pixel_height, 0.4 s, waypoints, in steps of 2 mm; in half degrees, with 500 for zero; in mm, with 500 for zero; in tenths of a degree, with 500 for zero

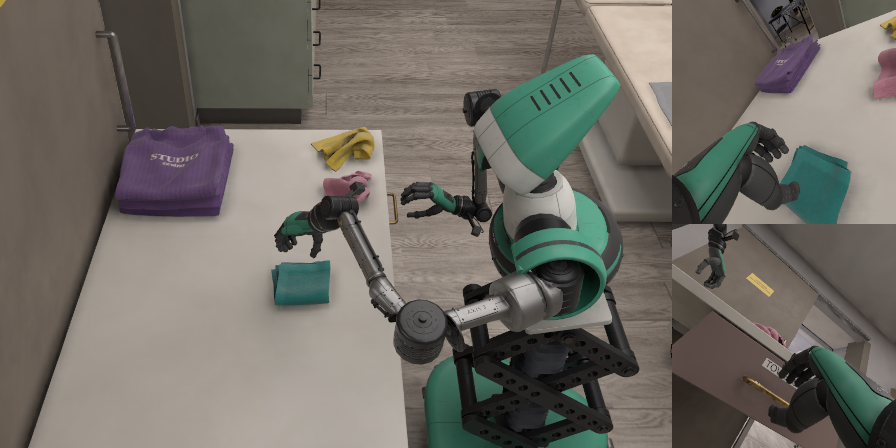R 222 1430 1666, -93 37 -2, -37 -93 0, 40, tips 15 19 124, 21 74 126, 4 74 125, -12 75 122, -27 77 109. L -68 1214 1269, -3 100 3, 82 4 -57, 44, tips 15 -18 124, 21 -76 125, 4 -76 125, -12 -77 122, -28 -78 109. Base. Camera 2139, 1 67 74, 100 -1 0

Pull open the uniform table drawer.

R394210348501501500500t500501500r500500500l500500500 L302246462500500500501t500500500m500500500r500500500l500500500 B500500500
